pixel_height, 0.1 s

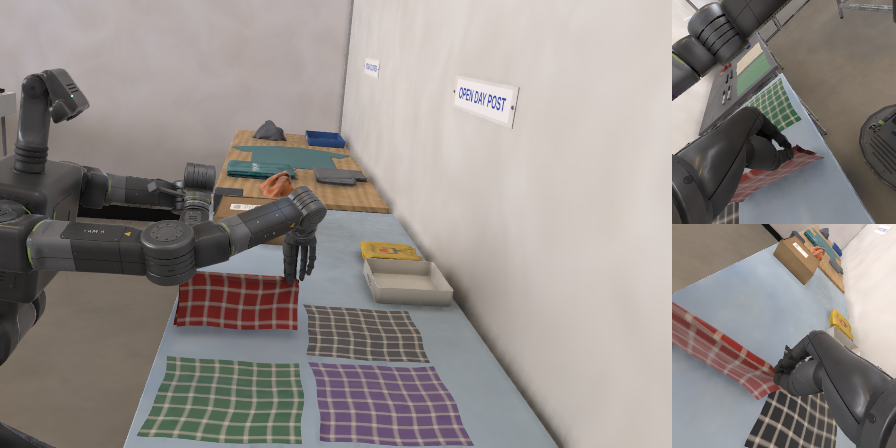R -57 527 1352, 0 100 -1, -10 1 99, 0, tips 16 37 125, 22 51 126, 6 52 126, -13 47 121, -28 49 109. L -298 526 1328, 0 100 -2, -10 2 99, 0, tips 15 -39 125, 17 -52 126, 6 -45 63, -10 -43 56, -22 -41 51. Base. Camera 674, 3 28 96, 100 -10 0

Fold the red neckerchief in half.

R288280128498500497501t504538480i497479490m499489494r500501500l500500500 L184274129494500499501t505463480i507536478m500500500r500500500l501500501 B500500500
